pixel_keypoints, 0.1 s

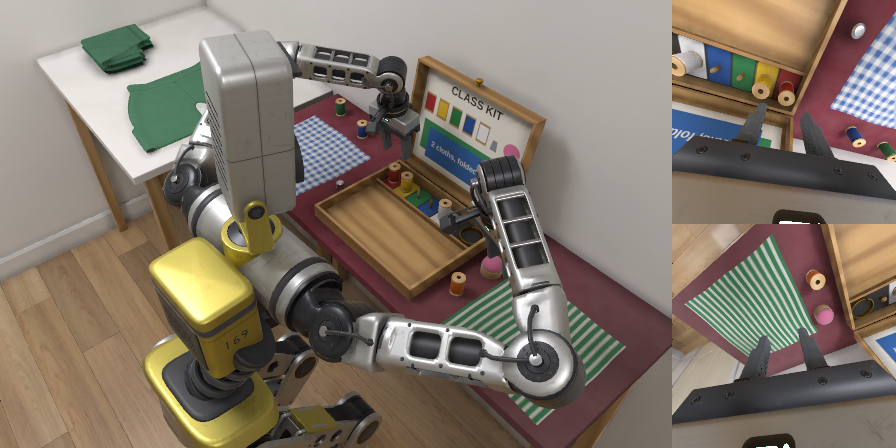R 290 65 1019, 22 64 73, -34 -65 67, 40. L 141 -174 1348, 13 63 77, -67 -51 54, 48. Base. Camera 934, -3 -71 -70

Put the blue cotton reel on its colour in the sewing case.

R662488500 L541313525535363524556380525 B500500500
